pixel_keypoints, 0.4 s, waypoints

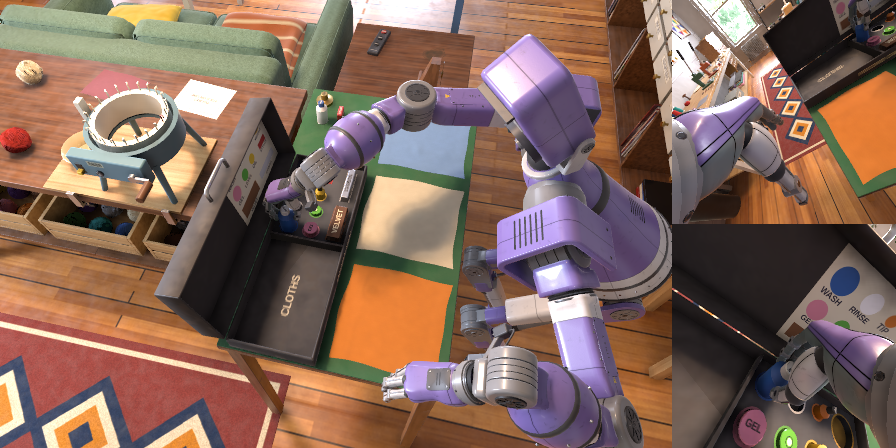R -131 -24 1233, 5 54 84, -97 -17 16, 34, tips 14 20 124, 24 68 126, 6 70 125, -10 42 56. L 155 295 859, 4 54 84, 98 13 -13, 96, tips 15 12 123, 21 -106 124, 4 -106 125, -13 -107 122. Base. Camera 1096, -4 -54 -84

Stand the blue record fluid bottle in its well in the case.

R442445505457488505442485503t502520495i498488497m500492497r500500500 L593715500 B500500500
